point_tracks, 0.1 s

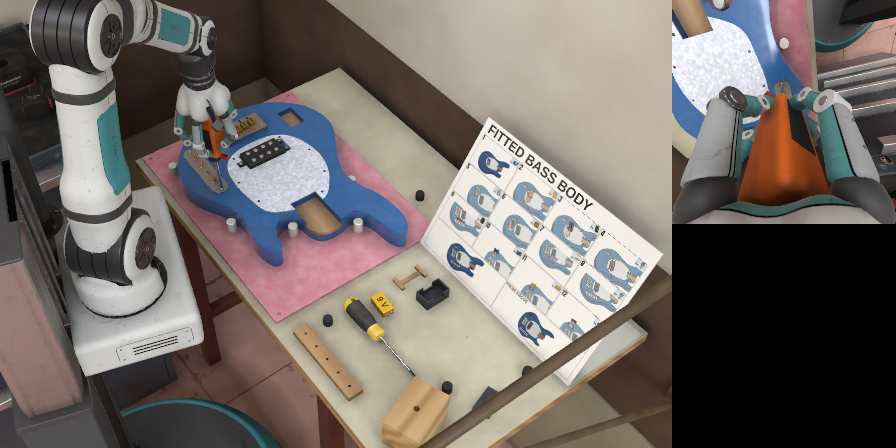R -250 -165 1736, 2 67 74, -85 -38 37, 38, tips 0 -31 146, 26 -13 146, 20 17 145, -9 22 144, -24 -6 145. Base. Camera 1354, -2 -67 -74
0: (201.2, 92.6, 1.647)
1: (221.1, 144.9, 1.725)
2: (197.7, 134.8, 1.746)
3: (0.000, -0.031, 0.146)
4: (0.026, -0.013, 0.146)
5: (0.020, 0.017, 0.145)
6: (-0.009, 0.022, 0.144)
7: (-0.024, -0.006, 0.145)
base: (0.000, 0.000, 0.000)

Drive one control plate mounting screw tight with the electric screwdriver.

0: (201.4, 92.7, 1.646)
1: (218.6, 143.5, 1.727)
2: (200.7, 136.6, 1.742)
3: (0.000, 0.003, 0.124)
4: (-0.017, 0.005, 0.110)
5: (0.003, -0.009, 0.127)
6: (-0.006, -0.017, 0.119)
7: (0.017, -0.009, 0.116)
